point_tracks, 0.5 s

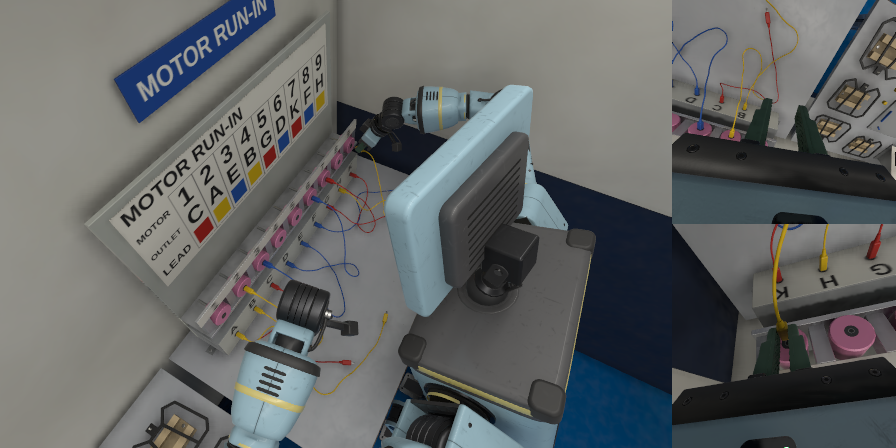R 85 -266 1275, -41 30 86, -48 73 -49, 12. L -69 242 762, -9 54 84, -35 77 -53, 30. Base. Camera 1910, -1 -57 -83
0: (377.3, 127.7, 1.172)
1: (361.6, 143.1, 1.283)
2: (357.4, 148.9, 1.267)
10: (302.2, 322.3, 0.662)
11: (296.5, 352.0, 0.749)
12: (306.2, 329.2, 0.776)
base: (0.000, 0.000, 0.000)

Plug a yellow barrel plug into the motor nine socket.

0: (373.2, 125.9, 1.175)
1: (357.4, 142.7, 1.284)
2: (354.8, 146.3, 1.274)
10: (302.1, 322.3, 0.662)
11: (296.5, 352.0, 0.749)
12: (306.2, 329.2, 0.776)
